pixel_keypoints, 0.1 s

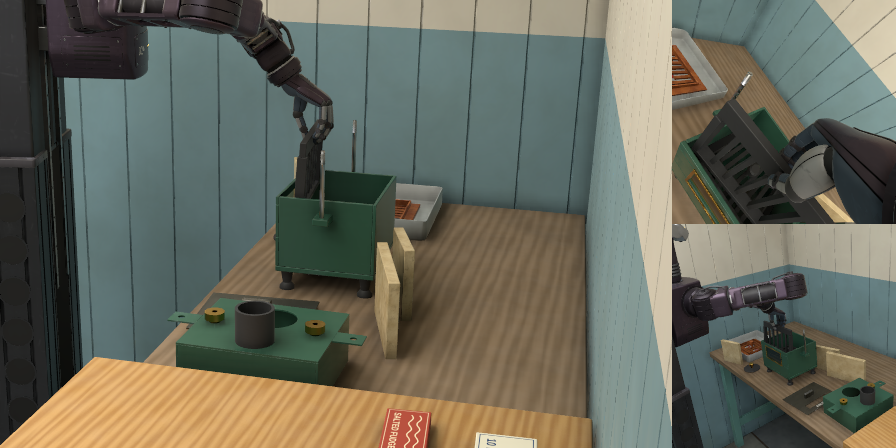R -43 -159 1892, -4 96 26, 100 3 5, 6, tips 13 30 104, 17 49 105, 4 47 106, -10 45 102, -23 44 92. Base. Camera 683, 3 -95 -30

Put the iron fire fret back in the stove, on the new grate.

R474276503463373503474375502t500533481i499477488m501490494r501496499l500500500 B500500500
